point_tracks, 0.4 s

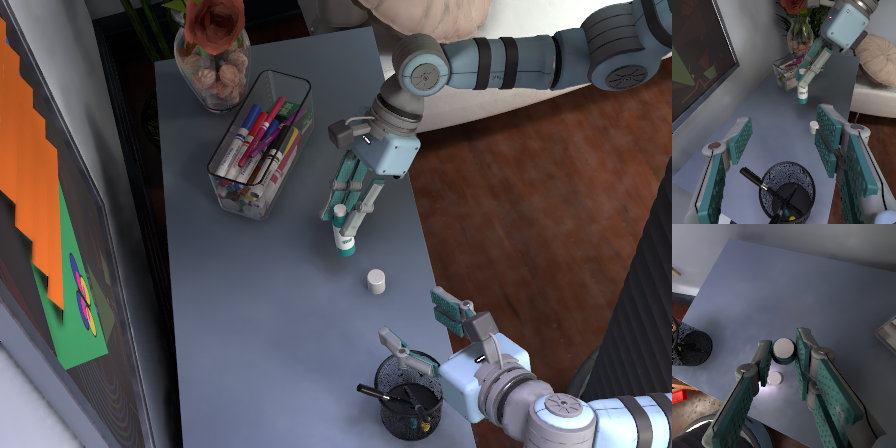R 11 -11 1287, -39 78 48, -49 -62 61, 23. L 93 113 1105, -52 -38 77, 83 -43 35, 64. Camera 1894, -7 -54 -84
0: (381.4, 139.8, 1.229)
1: (351.9, 225.1, 1.274)
2: (335.6, 204.9, 1.300)
10: (484.4, 375.8, 1.013)
11: (446.5, 306.2, 1.120)
12: (387.0, 340.8, 1.090)

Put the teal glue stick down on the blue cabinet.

0: (380.8, 165.3, 1.299)
1: (345.7, 233.8, 1.362)
2: (338.6, 223.6, 1.372)
10: (483.6, 376.6, 1.013)
11: (446.2, 306.4, 1.120)
12: (386.5, 340.8, 1.091)
